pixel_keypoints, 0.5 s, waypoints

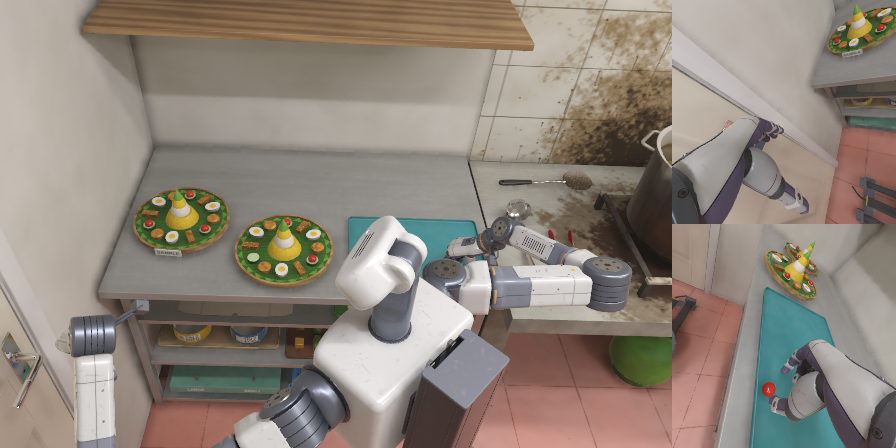R 346 140 1649, -4 73 68, -91 -31 28, 22, tips 15 21 125, 15 73 126, 7 44 74, -9 41 66, -21 39 60. L -493 276 1174, -4 73 68, 72 50 -49, 96, tips 15 12 123, 21 -106 124, 4 -106 125, -13 -107 122, -28 -104 102. Base. Camera 1268, 4 -73 -68

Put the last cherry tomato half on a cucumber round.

R623541515621585515610580514t500500500i500500500m500500500r500500500l500500500 B500500500
